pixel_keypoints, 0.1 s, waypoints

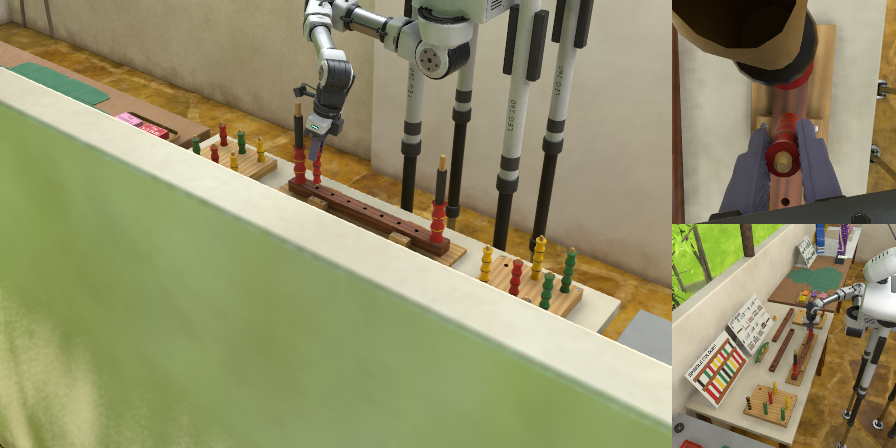R -50 -173 2015, -22 75 63, 40 -52 76, 20. Base. Camera 1139, 0 -82 -57

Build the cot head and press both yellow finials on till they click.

R489338503477401507480395499 B500500500
